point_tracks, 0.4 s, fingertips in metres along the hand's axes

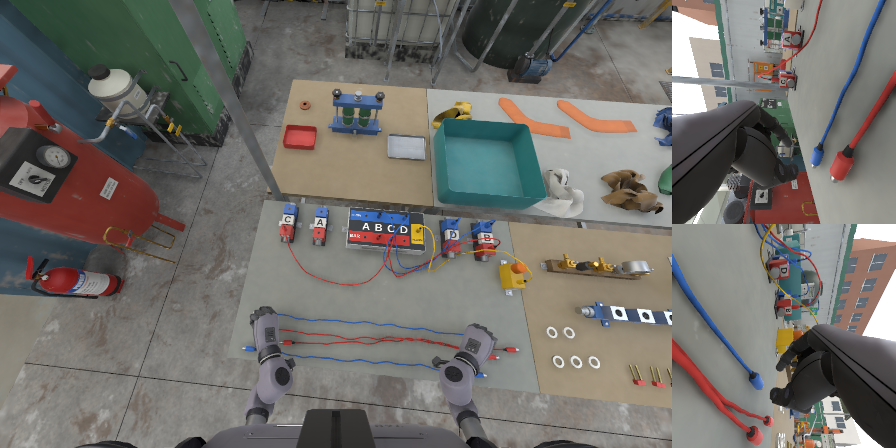R 488 379 759, 77 25 59, 22 -97 12, 13, tips 15 27 124, 22 66 126, 5 44 74, -11 40 66, -27 38 59. L -262 312 772, -70 -8 71, -24 96 -12, 13, tips 15 -27 124, 22 -66 126, 5 -43 74, -11 -40 66, -27 -38 59. Base. Head 0 69. Camera 893, 0 -36 -93
0: (465.7, 338.4, 0.688)
1: (480.4, 341.6, 0.757)
2: (481.7, 331.4, 0.761)
3 thumb: (0.015, 0.027, 0.124)
4 index: (0.022, 0.066, 0.126)
5 middle: (0.005, 0.044, 0.074)
6 ring: (-0.011, 0.040, 0.066)
7 little: (-0.027, 0.038, 0.059)
10: (275.8, 329.6, 0.687)
11: (256.4, 319.8, 0.770)
12: (259.1, 310.0, 0.774)
13 thumb: (0.015, -0.027, 0.124)
14 index: (0.022, -0.066, 0.126)
15 middle: (0.005, -0.043, 0.074)
16 ring: (-0.011, -0.040, 0.066)
17 little: (-0.027, -0.038, 0.059)
base: (0.000, 0.000, 0.000)
head: (-0.001, 1.201)

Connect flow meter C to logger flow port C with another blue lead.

0: (465.2, 338.6, 0.689)
1: (480.3, 341.8, 0.757)
2: (481.6, 331.7, 0.761)
3 thumb: (0.015, 0.027, 0.125)
6 ring: (-0.012, 0.040, 0.066)
10: (276.8, 327.9, 0.698)
11: (257.6, 318.6, 0.782)
12: (260.3, 308.8, 0.786)
14 index: (0.022, -0.067, 0.126)
16 ring: (-0.012, -0.040, 0.066)
17 little: (-0.027, -0.037, 0.059)
